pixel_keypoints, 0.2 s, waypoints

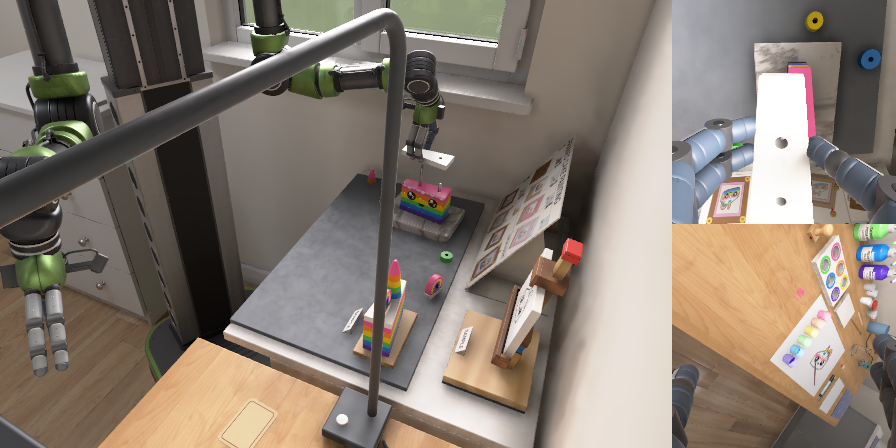R -383 179 669, 20 98 -5, 42 -13 -90, 126, tips 0 -75 146, 12 74 147, -12 74 147. L 224 -188 1274, -2 82 57, 60 -45 67, 33, tips 0 24 143, 12 -26 146, -12 -27 146. Base. Camera 835, 0 -81 -59

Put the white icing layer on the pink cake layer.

R207565500i500500500m500500500 L593335518591395513584403522t500471487i500528490m500526492 B500500500
